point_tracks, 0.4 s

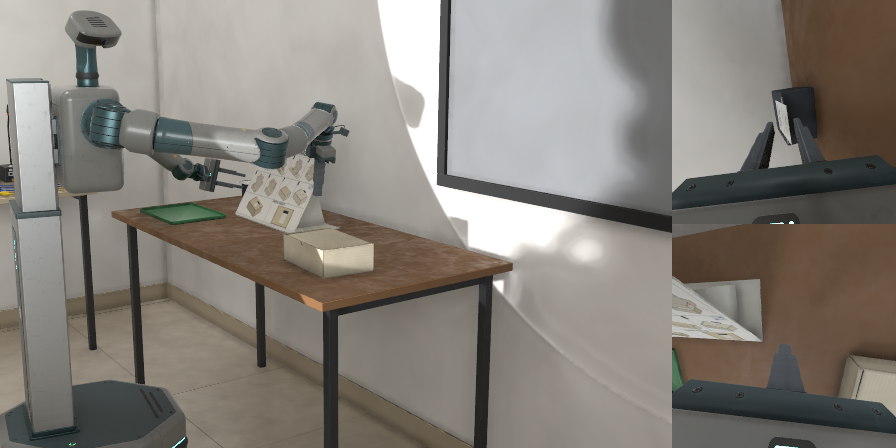R -60 -104 2800, -8 92 39, 42 39 -82, 0. L -385 -174 3498, 79 14 59, -21 98 5, 37. Base. Camera 652, 0 -98 -21
0: (319.4, 155.7, 2.753)
1: (315.2, 189.7, 2.808)
2: (317.7, 192.0, 2.792)
10: (213.4, 174.6, 3.427)
11: (238.0, 186.7, 3.499)
12: (240.9, 173.0, 3.496)
base: (0.000, 0.000, 0.000)

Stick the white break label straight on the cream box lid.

0: (319.3, 155.5, 2.753)
1: (315.1, 189.6, 2.808)
2: (317.6, 191.8, 2.792)
10: (215.3, 174.8, 3.430)
11: (240.0, 185.3, 3.503)
12: (242.2, 174.7, 3.501)
